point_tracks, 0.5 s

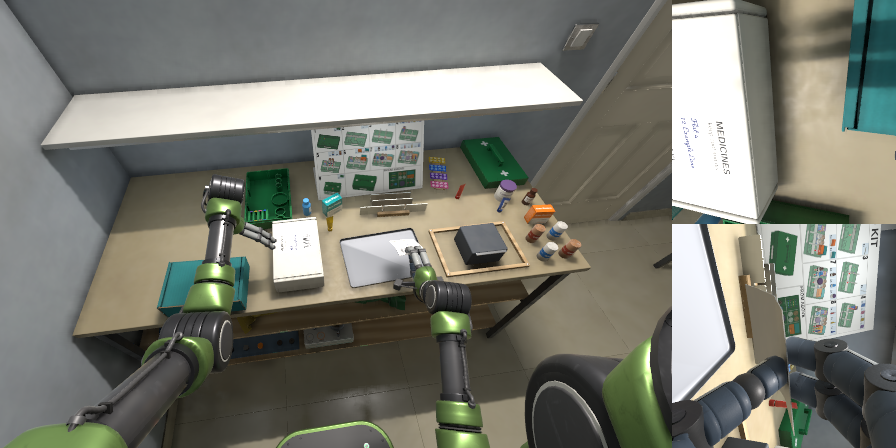R 215 84 889, -11 -59 80, -4 -80 -60, 0, tips 0 -5 144, 12 7 146, -12 7 146. L -257 67 927, 31 58 75, -95 18 25, 126, tips 0 75 145, 12 -74 147, -12 -74 147. Base. Head -8 52. Camera 1714, 0 -61 -79
0: (425.5, 284.3, 0.794)
1: (410.5, 255.3, 0.895)
2: (411.3, 250.0, 0.883)
3: (0.000, -0.005, 0.144)
4: (0.012, 0.007, 0.146)
5: (-0.012, 0.007, 0.146)
10: (224.8, 222.1, 0.837)
11: (226.6, 249.9, 0.945)
12: (270.3, 241.6, 0.909)
13: (0.000, 0.075, 0.145)
14: (0.012, -0.074, 0.147)
15: (-0.012, -0.074, 0.147)
base: (0.000, 0.000, 0.000)
head: (-0.139, 0.911)

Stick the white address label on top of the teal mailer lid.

0: (359.9, 288.6, 0.786)
1: (353.8, 258.6, 0.888)
2: (353.9, 253.3, 0.876)
3: (0.000, 0.006, 0.138)
4: (0.012, -0.005, 0.140)
5: (-0.012, -0.005, 0.141)
10: (224.9, 221.9, 0.837)
11: (226.7, 249.8, 0.946)
12: (270.4, 241.5, 0.910)
13: (0.000, 0.076, 0.145)
14: (0.012, -0.074, 0.146)
15: (-0.012, -0.074, 0.146)
